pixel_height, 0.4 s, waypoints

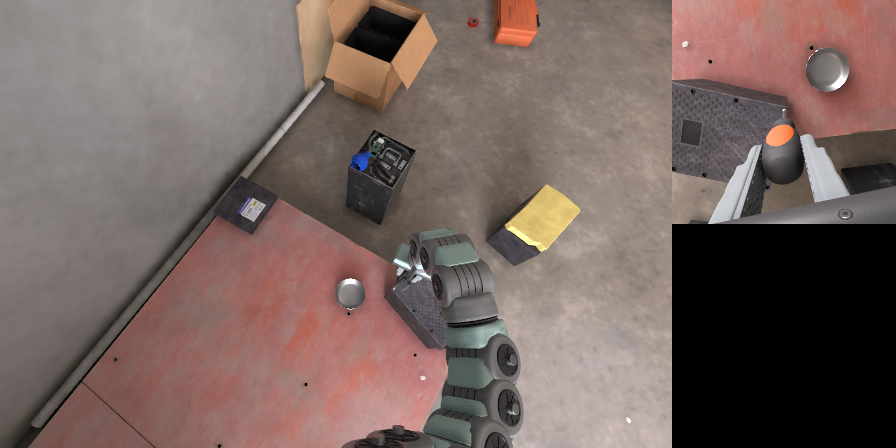R 198 901 204, -1 100 0, -90 0 43, 34. Base. Head -26 69. Camera 1298, 0 93 36, 100 0 0

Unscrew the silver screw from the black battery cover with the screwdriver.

R407273403501566499490 B500500500
